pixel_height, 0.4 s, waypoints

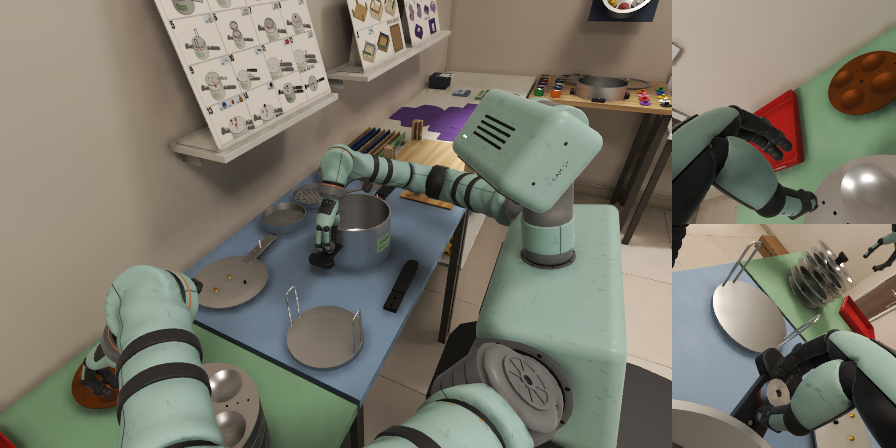R -47 573 755, 0 100 -1, -43 -1 -90, 25, tips 12 20 105, 20 57 105, 5 58 105. L -309 469 316, 0 100 0, 100 0 -7, 44, tips 12 -11 105, 17 -67 105, 3 -68 105. Base. Camera 685, -3 56 83, 100 5 0

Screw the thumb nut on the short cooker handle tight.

R329243115500486500506t500496500i500506500m500505500 L130385216500500500499t500500500i500501500m500500500 B500500500
